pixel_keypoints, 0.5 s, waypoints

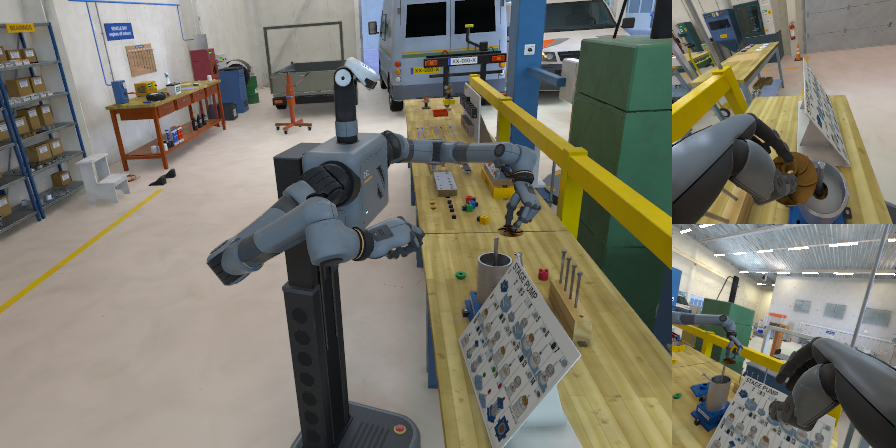R 142 51 1058, 42 45 79, 80 -59 -9, 24, tips 17 26 124, 25 67 125, 6 67 125, -13 40 66. L 545 1 1526, -36 90 26, -38 -40 84, 7, tips 17 -30 123, 25 -62 125, 6 -45 63, -14 -43 56. Base. Camera 933, -7 -92 -38

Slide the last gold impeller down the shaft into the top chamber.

R546497500556544501575523500t500500500i500501500m500501500r500500500 L678453492659505489662508494t502492498i499508497m500500500r500500500 B500500500
